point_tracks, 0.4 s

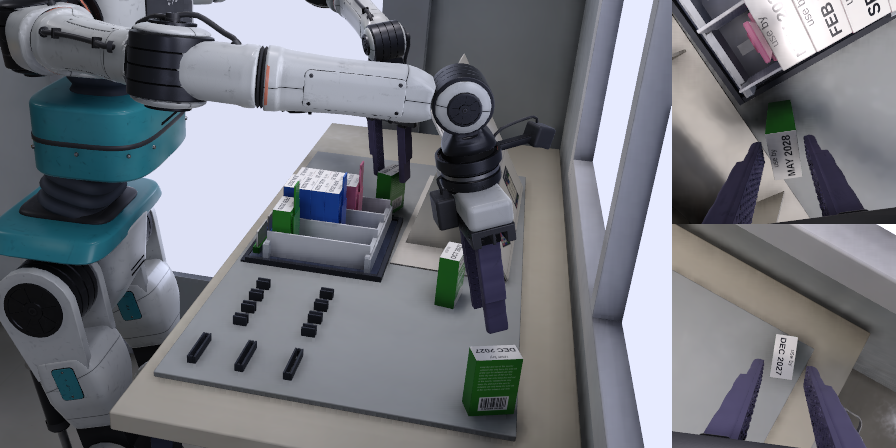R 177 98 949, 19 88 44, 14 42 -90, 44. L 104 -99 1516, 9 80 59, -83 -27 49, 44. Base. Camera 632, 5 -91 -42
0: (475.5, 216.9, 0.895)
1: (479.3, 293.9, 0.977)
2: (496.4, 322.2, 0.920)
10: (387.7, 113.0, 1.445)
11: (376.1, 165.9, 1.532)
12: (405.7, 174.1, 1.500)
base: (0.000, 0.000, 0.000)

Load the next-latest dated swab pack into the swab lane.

0: (475.5, 216.9, 0.896)
1: (479.4, 293.8, 0.977)
2: (496.4, 322.1, 0.920)
10: (387.2, 108.5, 1.442)
11: (379.4, 162.8, 1.525)
12: (401.6, 168.9, 1.502)
